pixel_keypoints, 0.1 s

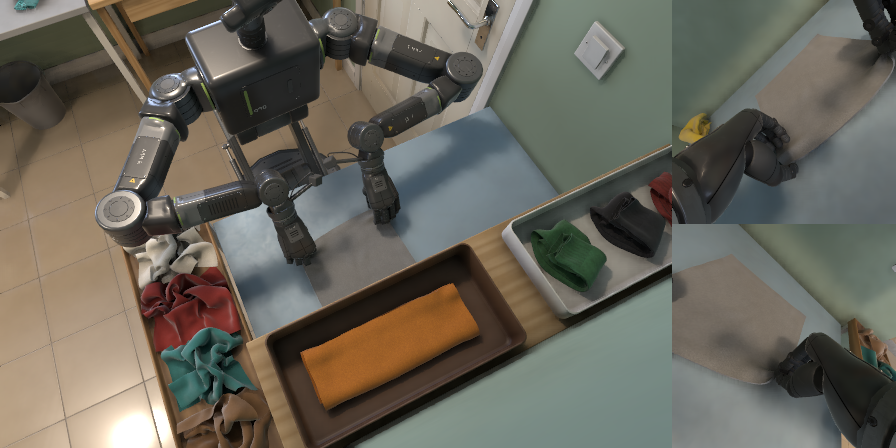R -75 73 1069, 3 40 92, 48 80 -36, 0, tips 14 43 123, 21 49 125, 3 52 126, -12 47 122, -28 49 109. L 104 -31 1127, 5 45 89, -36 -82 44, 34, tips 15 -20 125, 21 -70 126, 4 -69 126, -12 -69 121, -28 -72 109. Base. Camera 1043, -3 -40 -92

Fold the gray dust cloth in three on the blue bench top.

R465515500t505527486i498483492m501491495r500501500l500501500 L539449501535475498541493503t500493500i500507500m500506500r500505500l500505500 B500500500
